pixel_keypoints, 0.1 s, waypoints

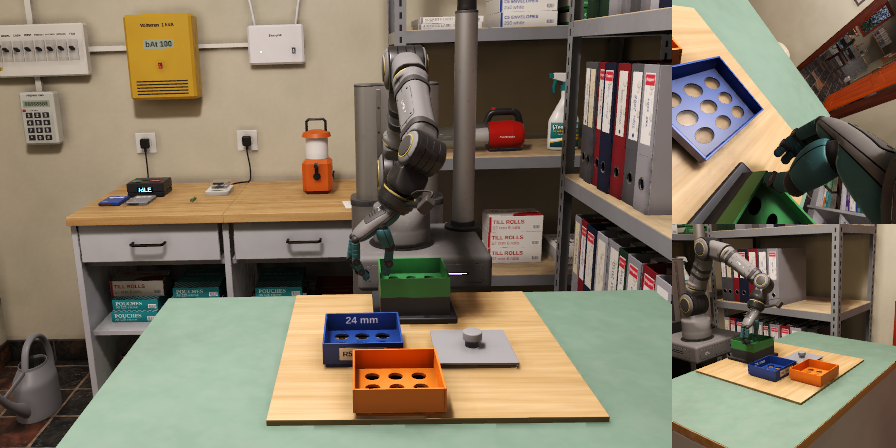R 67 80 1143, 17 93 32, -99 15 7, 21, tips 13 22 105, 18 56 106, 4 56 105. Base. Camera 467, -3 -97 -25

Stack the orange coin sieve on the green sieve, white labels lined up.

R520486458547591439518597439t500500500i501501499m500500500 B501500500
